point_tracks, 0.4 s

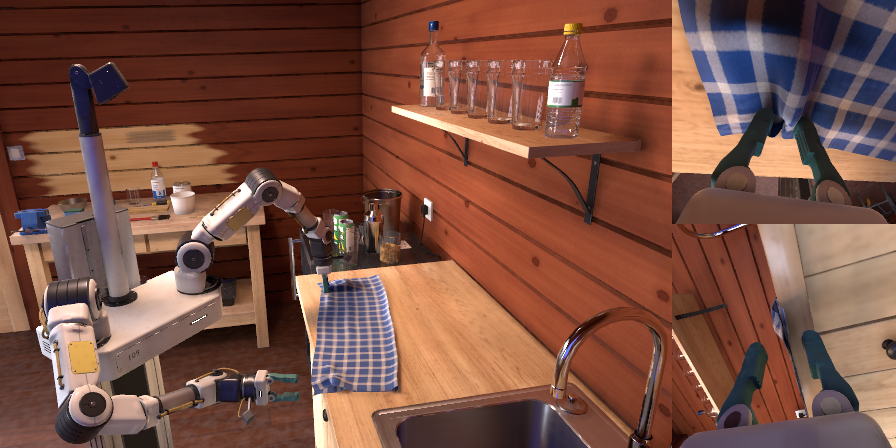R -106 405 1218, 100 -1 -5, 3 95 32, 36. L -34 218 1707, 10 94 32, 0 33 -95, 21. Camera 1678, -3 -95 -32
0: (244.1, 386.5, 1.223)
1: (291.6, 377.2, 1.209)
2: (292.7, 396.1, 1.227)
10: (321.7, 254.0, 1.668)
11: (325.2, 288.5, 1.687)
12: (325.4, 283.2, 1.727)

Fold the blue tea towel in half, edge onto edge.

0: (244.3, 386.3, 1.224)
1: (291.8, 377.0, 1.210)
2: (293.0, 395.9, 1.227)
10: (322.4, 250.4, 1.660)
11: (325.8, 284.2, 1.686)
12: (325.9, 281.0, 1.710)
